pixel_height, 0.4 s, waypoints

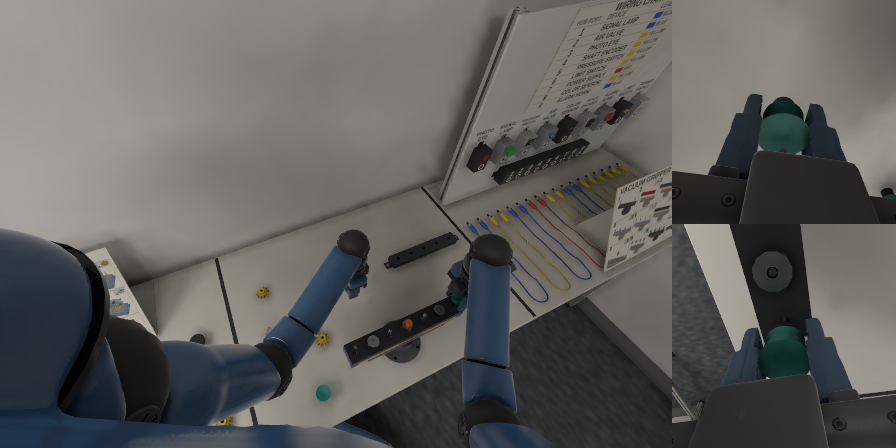R 321 750 343, 1 100 -1, -41 1 91, 36. L 41 816 407, 0 100 0, 41 0 -91, 36. Base. Camera 908, 0 78 62, 100 0 0

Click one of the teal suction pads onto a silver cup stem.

R457297161501500501490 L349287092500499500489 B500500500
